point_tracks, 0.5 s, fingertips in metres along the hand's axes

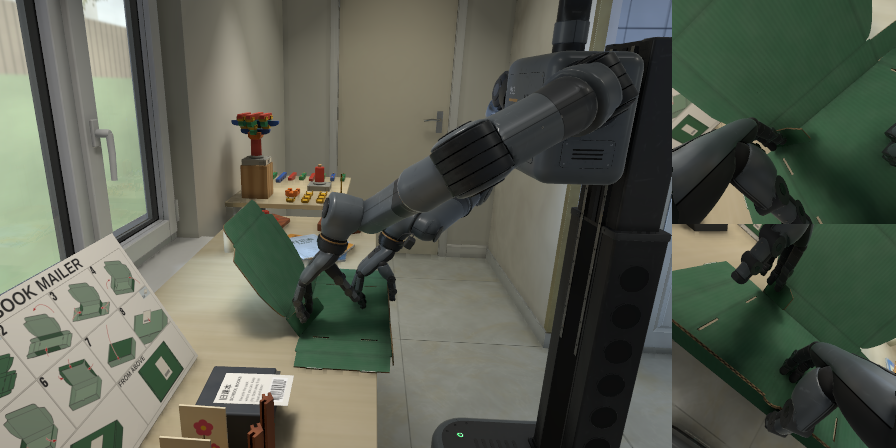R 108 187 1159, 23 94 26, -97 21 9, 57, tips 17 15 124, 27 89 125, 6 87 125, -16 88 121. L -14 178 1019, 36 91 22, 93 -31 -21, 96, tips 17 11 122, 29 -103 125, 6 -105 125, -18 -105 121. Base. Camera 1242, 1 -96 -29
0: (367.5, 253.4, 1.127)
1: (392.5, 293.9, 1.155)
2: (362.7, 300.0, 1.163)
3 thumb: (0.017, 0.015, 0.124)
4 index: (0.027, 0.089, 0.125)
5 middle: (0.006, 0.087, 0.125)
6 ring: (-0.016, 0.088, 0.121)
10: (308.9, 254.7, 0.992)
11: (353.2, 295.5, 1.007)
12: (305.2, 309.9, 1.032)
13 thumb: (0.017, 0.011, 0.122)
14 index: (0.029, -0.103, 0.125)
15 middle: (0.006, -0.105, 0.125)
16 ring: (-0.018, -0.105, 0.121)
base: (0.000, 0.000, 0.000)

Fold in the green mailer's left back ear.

0: (367.8, 259.6, 1.132)
1: (392.0, 299.1, 1.161)
2: (368.7, 305.0, 1.167)
3 thumb: (0.017, 0.013, 0.123)
4 index: (0.026, 0.080, 0.125)
5 middle: (0.006, 0.082, 0.124)
6 ring: (-0.015, 0.078, 0.121)
10: (308.7, 247.4, 0.983)
11: (353.4, 288.7, 0.997)
12: (304.9, 303.3, 1.022)
13 thumb: (0.016, 0.011, 0.122)
14 index: (0.029, -0.106, 0.123)
15 middle: (0.006, -0.104, 0.125)
